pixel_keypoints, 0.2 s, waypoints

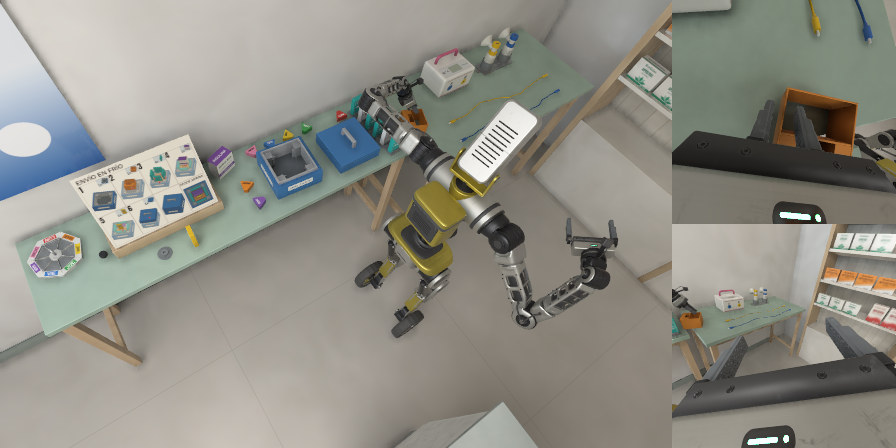R 844 -3 1340, 26 -80 54, 93 6 -36, 110. L 391 -570 1987, 51 31 80, 19 87 -46, 28. Base. Camera 1509, 8 -48 -87

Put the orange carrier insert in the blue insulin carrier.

R754542500 L569309505579334504576323505 B500500500
